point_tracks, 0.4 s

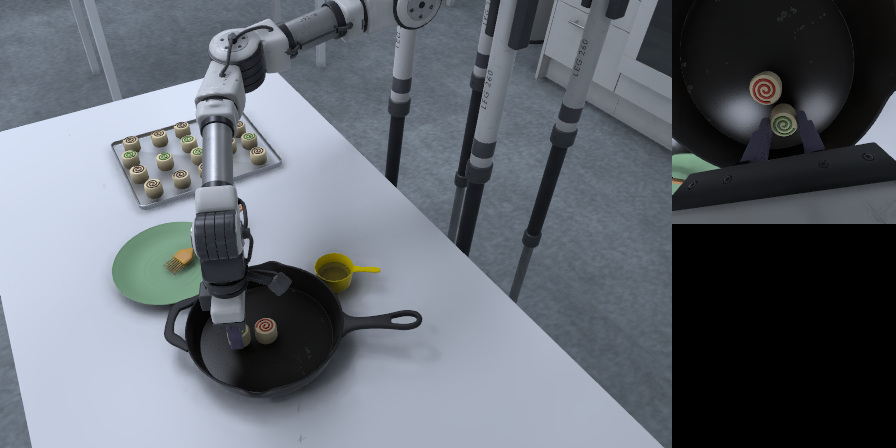R -166 180 981, 1 73 68, 9 68 -73, 36. Base. Camera 1590, 0 -73 -68
0: (226.7, 282.9, 0.899)
1: (236.8, 317.0, 1.001)
2: (235.8, 344.0, 0.961)
base: (0.000, 0.000, 0.000)

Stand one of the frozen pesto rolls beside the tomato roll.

0: (227.5, 286.8, 0.906)
1: (237.3, 320.4, 1.008)
2: (236.4, 347.3, 0.967)
